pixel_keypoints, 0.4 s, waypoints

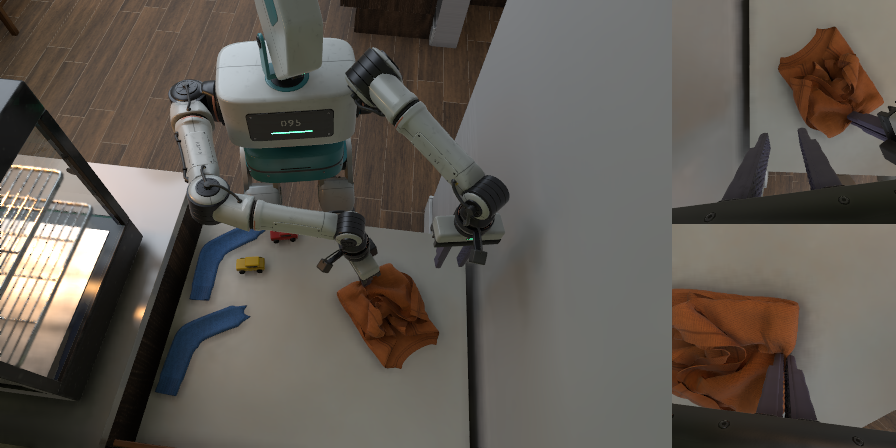R 75 144 1154, 18 52 84, -46 -71 53, 4. L 253 82 991, -2 49 87, -100 5 -5, 40. Base. Camera 1829, 1 -50 -87

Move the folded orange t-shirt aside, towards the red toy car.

R524512535535547533535540529 L626515500
